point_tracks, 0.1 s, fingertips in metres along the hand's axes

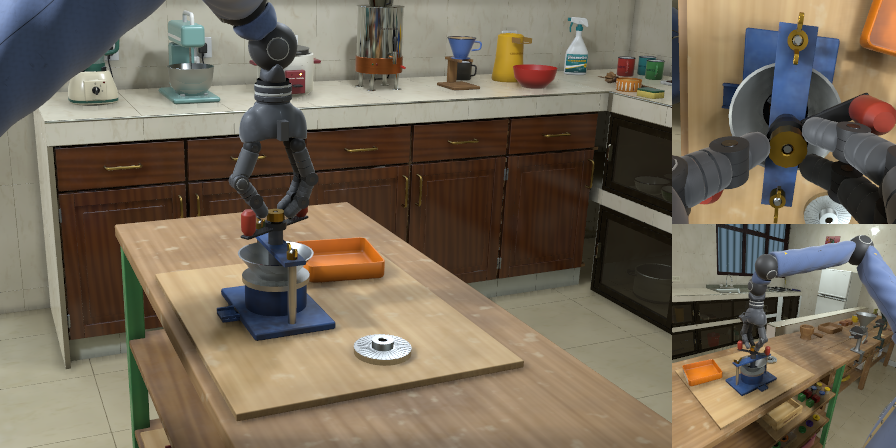R -104 -29 1447, -2 95 31, 90 -12 41, 23, tips 0 -22 174, 15 23 176, -15 23 176. Base. Camera 616, 2 -95 -30
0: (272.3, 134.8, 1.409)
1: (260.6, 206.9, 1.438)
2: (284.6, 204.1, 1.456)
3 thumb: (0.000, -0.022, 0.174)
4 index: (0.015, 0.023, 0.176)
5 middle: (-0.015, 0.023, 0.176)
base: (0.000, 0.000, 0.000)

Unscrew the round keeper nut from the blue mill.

0: (272.9, 135.2, 1.410)
1: (267.5, 206.6, 1.443)
2: (278.7, 205.3, 1.452)
3 thumb: (0.000, -0.015, 0.172)
4 index: (0.015, 0.017, 0.175)
5 middle: (-0.015, 0.018, 0.175)
